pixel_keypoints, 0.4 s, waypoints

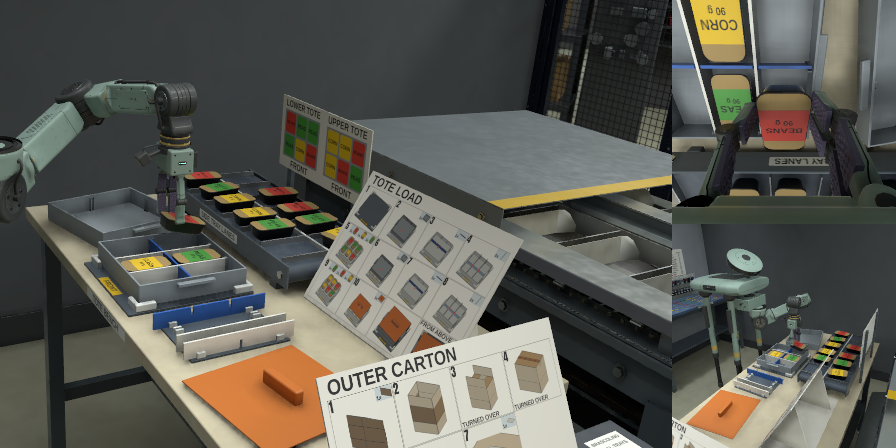R -355 -28 1763, -9 94 34, -55 -33 77, 58. Base. Camera 1549, 9 -94 -34

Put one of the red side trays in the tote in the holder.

R338412504344499505331483502 B500500500
